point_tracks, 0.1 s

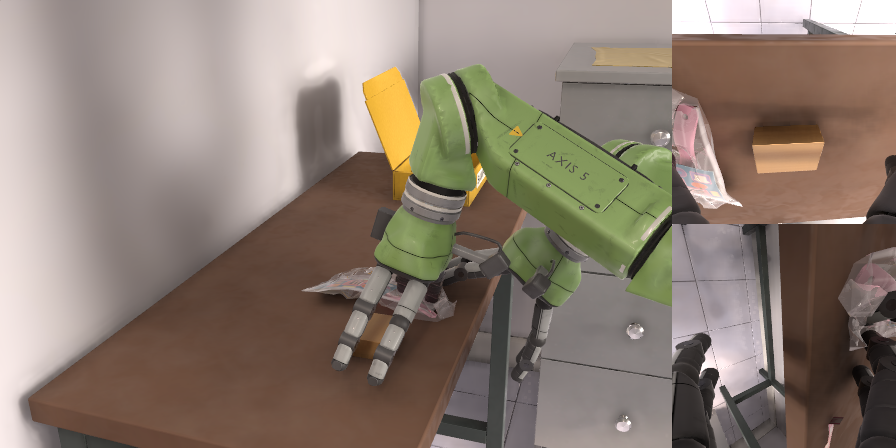R 173 122 887, -55 67 50, -75 -66 6, 126, tips 19 -74 147, 18 76 146, -18 75 146, -18 -74 147. L 55 121 770, -25 89 37, -37 27 -89, 126, tips 18 101 127, 18 -102 129, -18 -103 128, -18 100 130. Base. Camera 1175, -3 -94 -35
0: (544.4, 259.5, 0.827)
1: (521.5, 362.6, 0.882)
2: (431.3, 282.6, 0.891)
3: (0.019, -0.074, 0.147)
4: (0.018, 0.076, 0.146)
5: (-0.018, 0.075, 0.146)
6: (-0.018, -0.074, 0.147)
10: (419.4, 236.7, 0.725)
11: (363.1, 366.8, 0.705)
12: (406.1, 310.9, 0.835)
13: (0.018, 0.101, 0.127)
14: (0.018, -0.102, 0.129)
15: (-0.018, -0.103, 0.128)
16: (-0.018, 0.100, 0.130)
base: (0.000, 0.000, 0.000)

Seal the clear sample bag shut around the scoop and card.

0: (544.1, 260.2, 0.827)
1: (519.7, 361.4, 0.882)
2: (433.6, 286.0, 0.891)
4: (0.018, 0.071, 0.147)
5: (-0.018, 0.072, 0.147)
10: (420.2, 232.8, 0.725)
11: (363.3, 362.6, 0.704)
12: (406.2, 308.5, 0.834)
13: (0.018, 0.102, 0.126)
14: (0.018, -0.102, 0.128)
15: (-0.018, -0.102, 0.128)
16: (-0.018, 0.102, 0.128)
